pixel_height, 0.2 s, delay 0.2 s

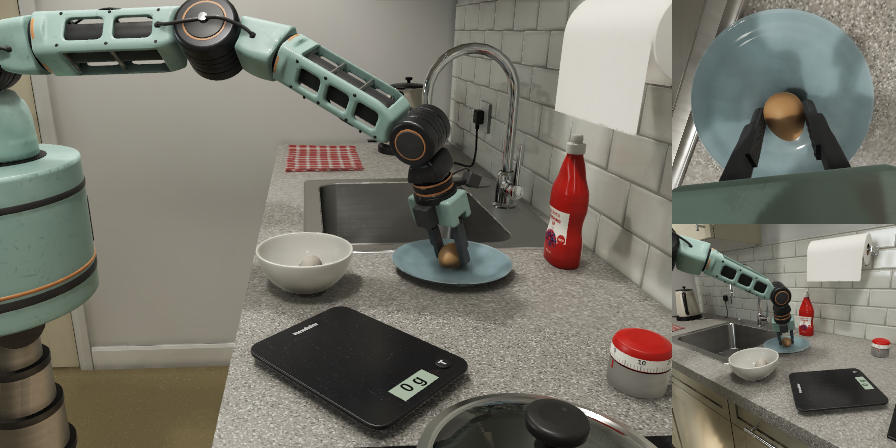R 198 369 896, 30 94 12, 64 -11 -76, 40. Camera 387, 0 32 95, 100 0 0

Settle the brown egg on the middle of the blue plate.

R452259017500500500515
